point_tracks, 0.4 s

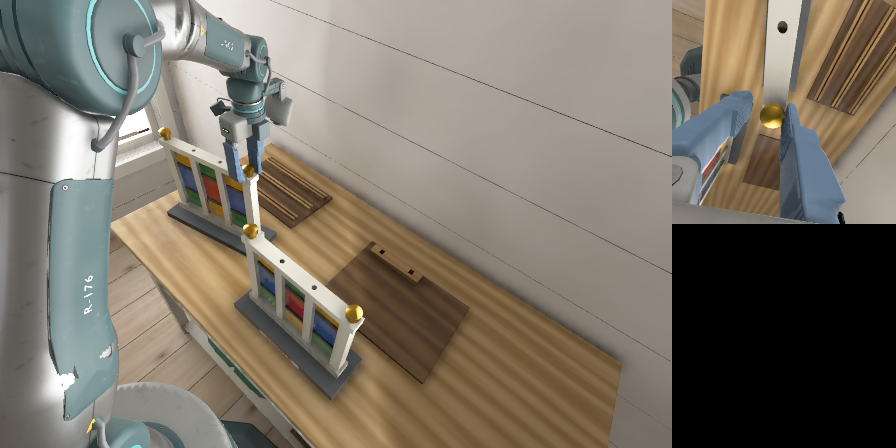R -195 -132 757, -11 67 73, 59 -55 59, 40. Base. Camera 1500, 11 -67 -73
0: (248.0, 120.7, 0.670)
1: (242.9, 172.6, 0.740)
2: (261.6, 161.3, 0.775)
base: (0.000, 0.000, 0.000)

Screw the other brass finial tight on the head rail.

0: (242.0, 101.2, 0.617)
1: (233.7, 160.9, 0.682)
2: (261.0, 145.6, 0.729)
